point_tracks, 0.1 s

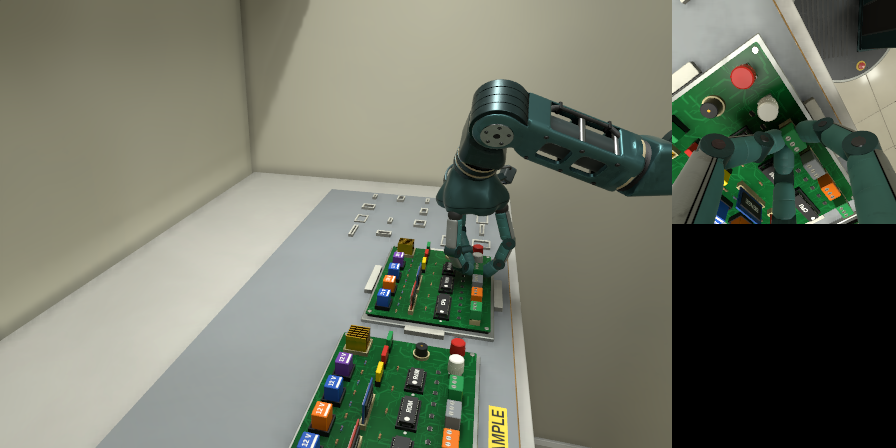R 202 63 750, 9 94 34, 20 32 -93, 7, tips 0 -7 149, 18 11 152, -6 4 148. Base. Camera 388, 0 -92 -38
0: (471.1, 187.8, 0.709)
1: (466.7, 261.7, 0.762)
2: (474.9, 268.9, 0.737)
3: (0.000, -0.007, 0.149)
4: (0.018, 0.011, 0.152)
5: (-0.006, 0.004, 0.148)
base: (0.000, 0.000, 0.000)

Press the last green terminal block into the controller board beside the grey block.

0: (471.5, 197.9, 0.714)
1: (468.9, 271.8, 0.763)
2: (474.9, 277.2, 0.745)
3: (0.000, 0.003, 0.142)
4: (-0.009, -0.005, 0.136)
5: (0.008, -0.004, 0.138)
